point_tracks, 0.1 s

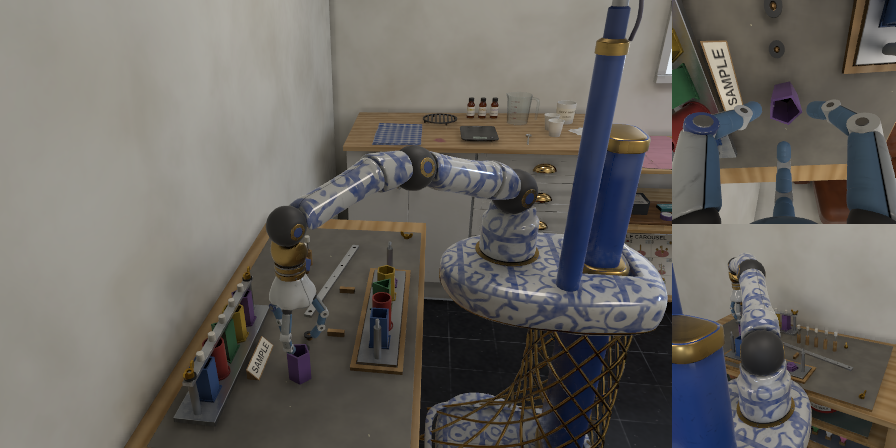R -80 226 1074, 4 89 46, 73 29 -62, 57, tips 0 -36 146, 32 18 146, -32 18 146. Base. Camera 1681, -4 -89 -45
0: (291.0, 285.2, 1.019)
1: (282.9, 326.7, 1.098)
2: (308.7, 342.5, 1.051)
3: (0.000, -0.036, 0.146)
4: (0.032, 0.018, 0.146)
5: (-0.032, 0.018, 0.146)
base: (0.000, 0.000, 0.000)

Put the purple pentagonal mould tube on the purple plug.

0: (291.9, 288.4, 1.023)
1: (283.4, 329.8, 1.101)
2: (309.4, 345.6, 1.053)
3: (0.000, -0.037, 0.146)
